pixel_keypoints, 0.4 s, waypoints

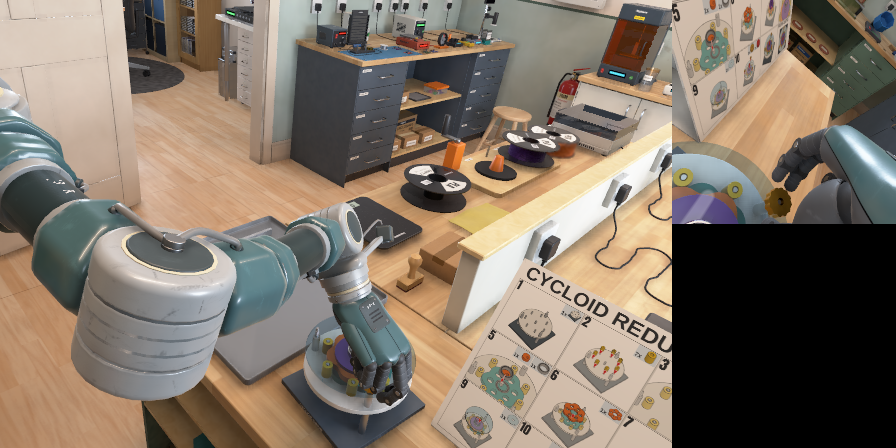R 53 220 700, -12 85 51, 72 43 -55, 32, tips 15 23 124, 24 70 125, 6 70 125, -10 40 66, -21 39 60. Base. Camera 659, 12 -85 -51

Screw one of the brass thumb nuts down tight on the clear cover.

R549635499519730477552733523t500500500i500500500m500500500r500500500l501500499 B500500500
